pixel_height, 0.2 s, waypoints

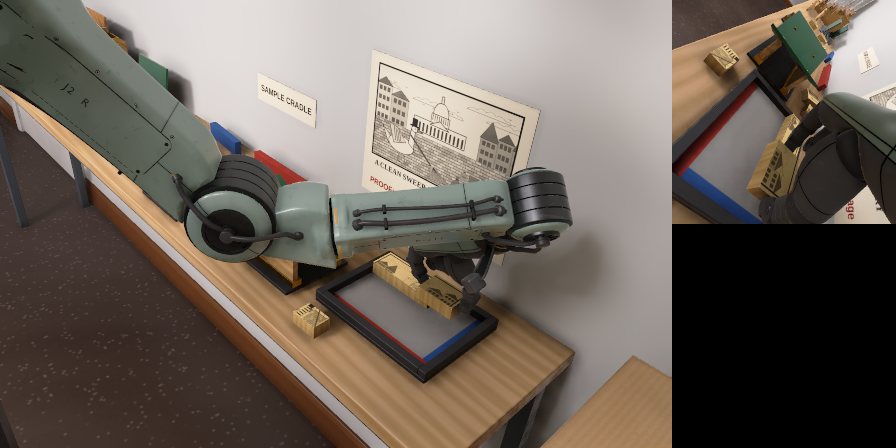R 191 568 697, 19 97 18, -67 -1 74, 39, tips 19 17 149, 20 97 150, 8 54 76, -13 52 68. Base. Camera 646, 3 55 84, 100 -5 0

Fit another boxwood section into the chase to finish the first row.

R444295068500500500484t500511499i501490499m500499501r500500500 B500500500
